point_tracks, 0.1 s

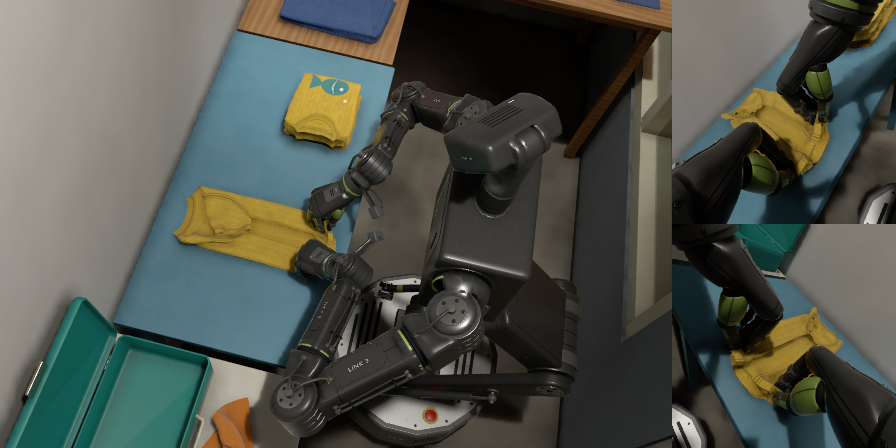R -27 7 1614, -7 54 84, -97 16 -18, 1, tips 15 37 126, 21 54 127, 4 53 126, -13 47 122, -28 49 109. L -42 95 1568, -3 37 93, 76 61 -21, 0, tips 15 -37 125, 21 -51 126, 4 -51 125, -13 -48 122, -28 -49 109. Base. Camera 2234, 7 -46 -89
0: (326.8, 197.5, 1.513)
1: (328.2, 225.3, 1.616)
2: (319.7, 226.7, 1.612)
3: (0.015, 0.037, 0.126)
4: (0.021, 0.054, 0.127)
5: (0.004, 0.053, 0.126)
6: (-0.013, 0.047, 0.122)
7: (-0.028, 0.049, 0.109)
10: (317.7, 246.3, 1.457)
11: (320.5, 266.1, 1.566)
12: (314.0, 260.8, 1.570)
13: (0.015, -0.037, 0.125)
14: (0.021, -0.051, 0.126)
15: (0.004, -0.051, 0.125)
16: (-0.013, -0.048, 0.122)
17: (-0.028, -0.049, 0.109)
base: (0.000, 0.000, 0.000)

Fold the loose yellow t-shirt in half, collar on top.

0: (326.8, 197.9, 1.516)
1: (328.2, 225.7, 1.618)
2: (320.1, 227.0, 1.615)
3: (0.019, 0.077, 0.106)
4: (0.018, 0.031, 0.116)
5: (0.005, 0.043, 0.120)
6: (-0.012, 0.047, 0.122)
10: (317.4, 246.9, 1.459)
11: (320.3, 266.7, 1.568)
12: (313.8, 261.4, 1.572)
13: (0.019, -0.073, 0.107)
14: (0.019, -0.032, 0.116)
15: (0.005, -0.042, 0.121)
16: (-0.012, -0.047, 0.122)
